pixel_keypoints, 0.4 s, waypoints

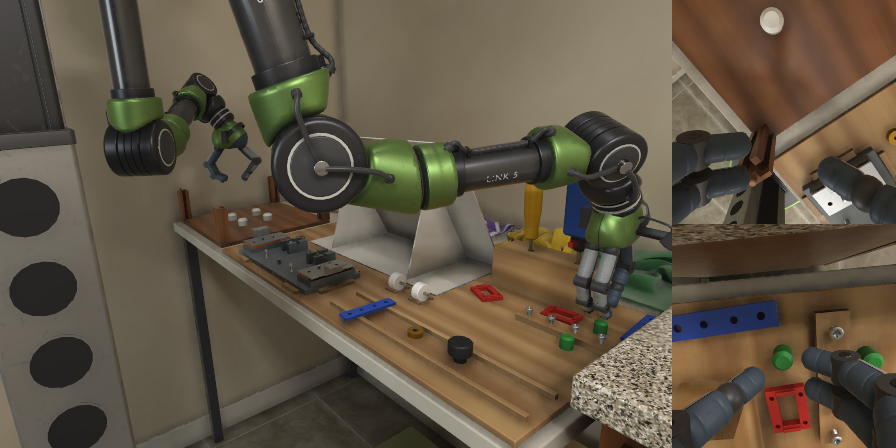R 385 111 650, 4 96 28, -82 19 -54, 25, tips 0 -22 145, 12 21 146, -12 21 146. L -264 -111 1179, 4 96 27, 99 -1 -12, 40, tips 0 29 129, 12 -28 131, -12 -28 131. Base. Camera 366, -5 -96 -28

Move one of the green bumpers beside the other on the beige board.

R774525516772634517755650514t500500500i500500500m500500500 L393365500407435500388435499t500500500i500500500m500500500 B500500500
